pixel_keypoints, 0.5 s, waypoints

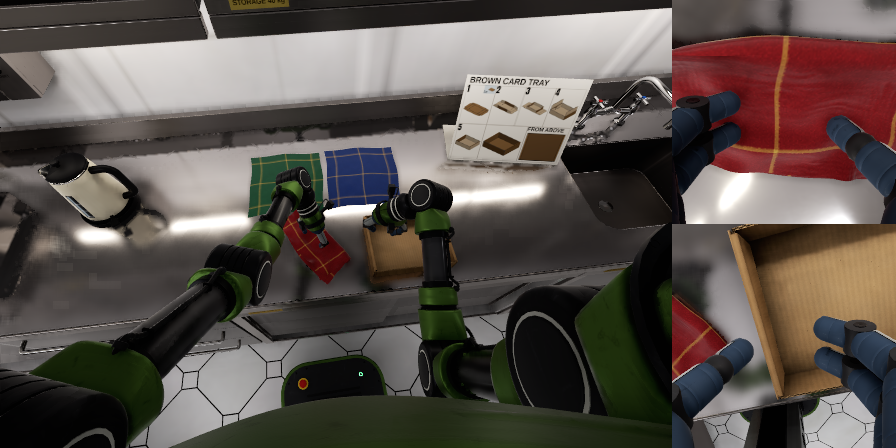R 138 14 884, 0 32 95, 100 2 -1, 40, tips 0 -29 145, 12 28 146, -12 28 147. L -71 41 998, 0 48 88, 63 68 -37, 57, tips 0 38 145, 12 -37 146, -12 -37 146. Base. Camera 928, 0 -48 -88

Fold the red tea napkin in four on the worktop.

R553484500534505500557506500t500500500i500501500m500500500 L475495517486534514470507517t500500500i500500500m500500500 B500500500
